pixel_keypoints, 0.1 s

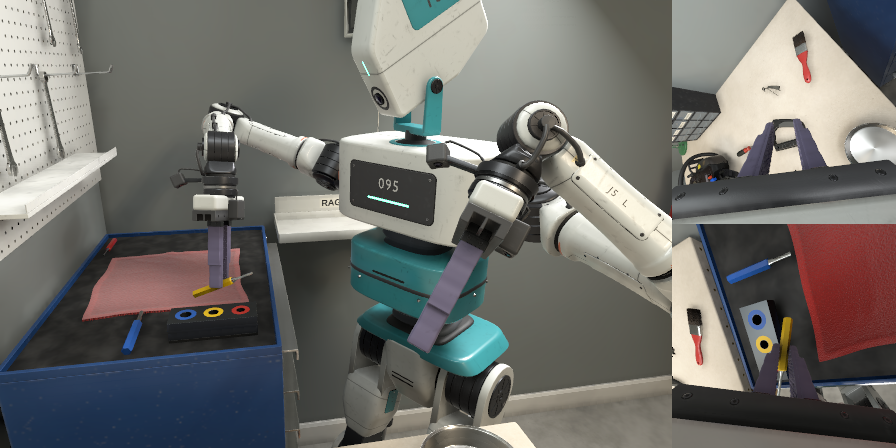R -228 111 918, -2 100 4, 21 -4 98, 15. L 93 121 503, -50 86 -11, 17 22 96, 32. Base. Camera 477, 1 -95 -32

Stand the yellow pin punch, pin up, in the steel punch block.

R378482506379575493386574476 L636522500585666500585667500 B500500500
